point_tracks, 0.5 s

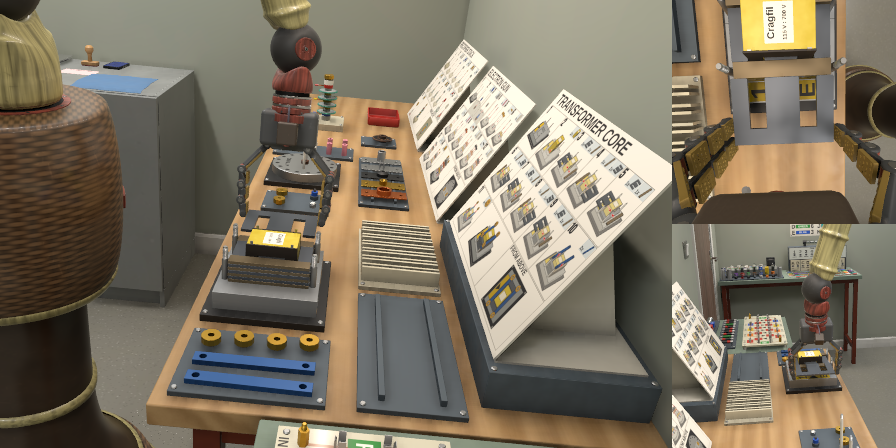R -91 -12 1058, -10 97 24, -100 -10 0, 119. Base. Camera 498, 9 -91 -41
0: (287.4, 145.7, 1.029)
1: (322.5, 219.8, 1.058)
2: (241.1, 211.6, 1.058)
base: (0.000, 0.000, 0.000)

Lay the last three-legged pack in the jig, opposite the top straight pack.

0: (284.9, 154.5, 1.001)
1: (318.4, 230.1, 1.029)
2: (240.7, 222.6, 1.029)
